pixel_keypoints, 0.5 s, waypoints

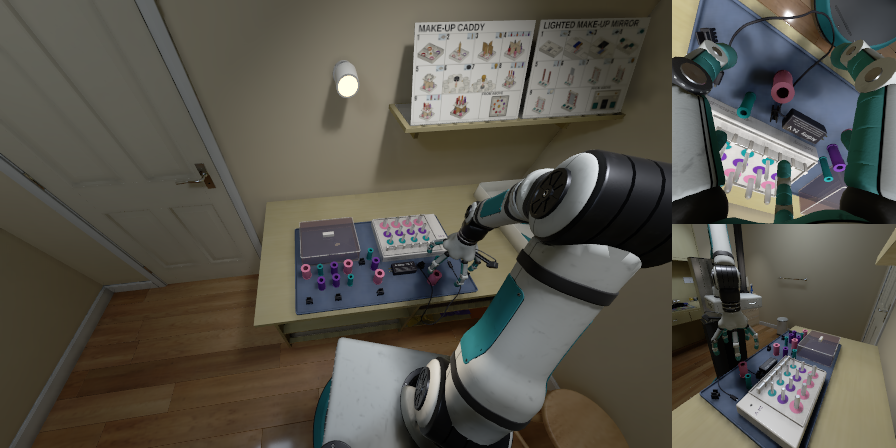R 404 143 805, 0 66 75, -97 -18 16, 136, tips 0 -76 147, 72 -24 147, 44 61 147, -44 61 147, -72 -23 147. Base. Camera 868, 0 -65 -76

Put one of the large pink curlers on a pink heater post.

R623532517626568512591552519t500513500i481507500m488483500r512483500l519506500
